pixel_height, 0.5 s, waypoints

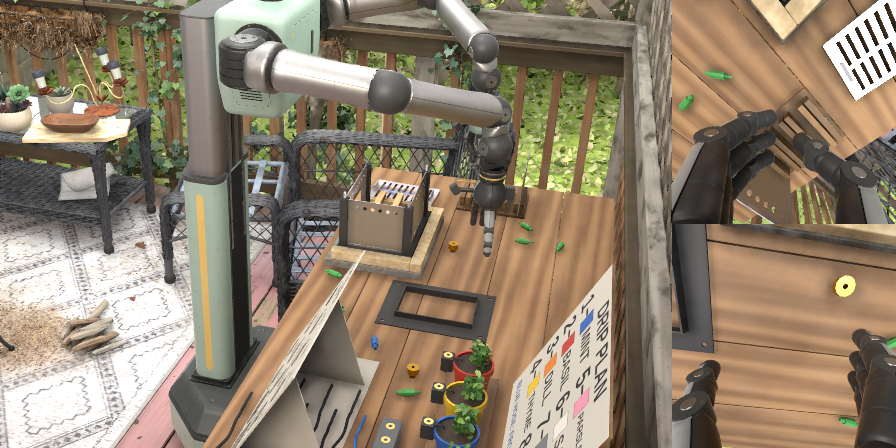R 379 1012 1849, -1 100 1, 7 -1 100, 126, tips 0 -74 145, 23 73 147, 0 73 147, -23 73 146. L 399 949 2153, 0 100 1, -46 -1 89, 16, tips 0 18 145, 23 -16 147, 0 -16 147, -23 -16 146. Base. Camera 1113, 1 47 88, 100 -2 0

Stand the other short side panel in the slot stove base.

R452259083500514500500t500500500i500499500m500500500r500499500 L510158170491436487499t500500500i500499499m500500500r500500500 B500500500
